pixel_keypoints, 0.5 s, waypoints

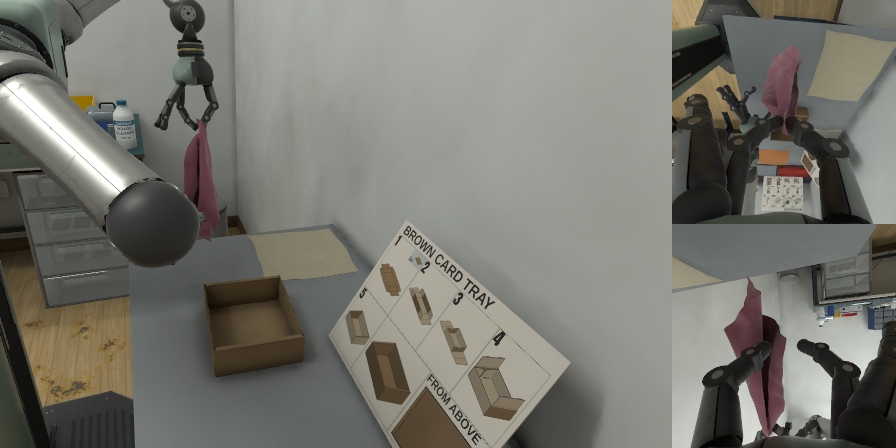R -367 -19 1105, -19 -9 98, -98 1 -19, 30, tips 0 -25 145, 23 102 129, 0 23 146, -23 102 130. L -328 -242 1110, 3 97 25, 93 -12 36, 0, tips 0 10 146, 23 -89 140, 0 -8 148, -23 -78 145. Base. Camera 670, 8 -89 -45

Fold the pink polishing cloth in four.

R338486522358480520333480519t500500500i500500500m500500500r500500500 L357268500367347501356347499t500488495i500499499m500517492r500500500 B500500500
